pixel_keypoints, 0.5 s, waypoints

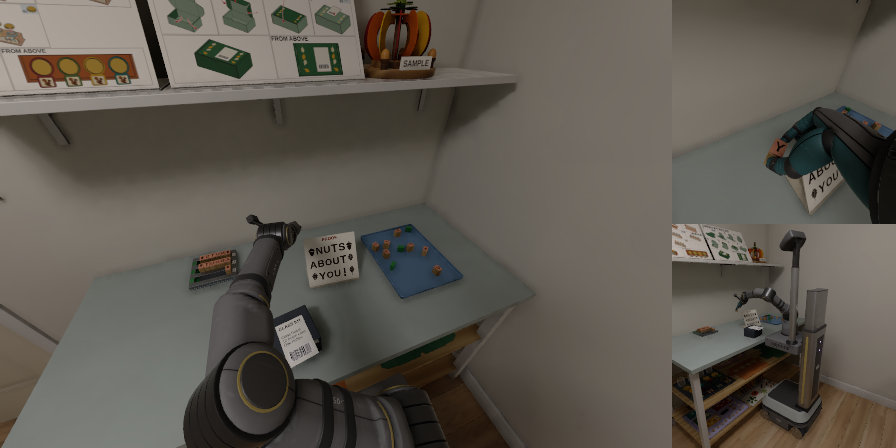R -162 41 728, -46 38 80, 65 -47 60, 11, tips 13 23 104, 13 55 105, 6 38 53. Base. Camera 676, 0 -79 -61

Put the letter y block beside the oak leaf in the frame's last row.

R420502603407540556409534551t501509498i501492498m500500500 B500500500
